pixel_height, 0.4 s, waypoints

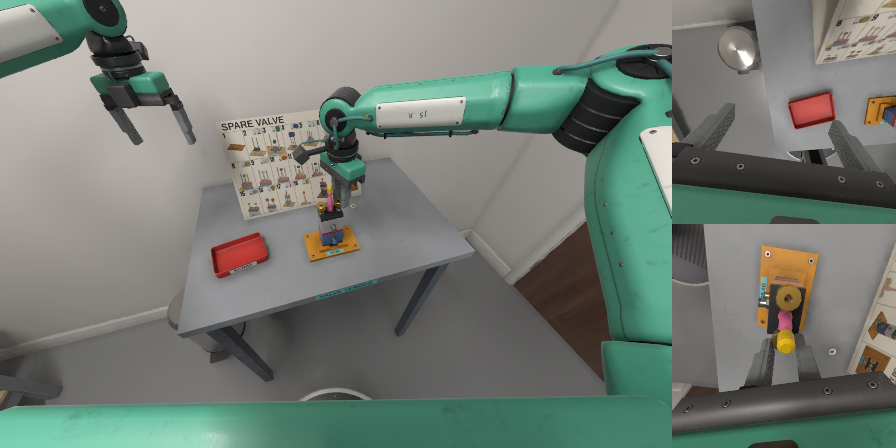R 13 365 438, 0 100 0, -57 0 82, 24. L -384 227 483, 0 100 0, 100 0 2, 110. Camera 529, 0 72 69, 100 0 0

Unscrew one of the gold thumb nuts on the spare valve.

R339198163500426501493 L162137302500500500500
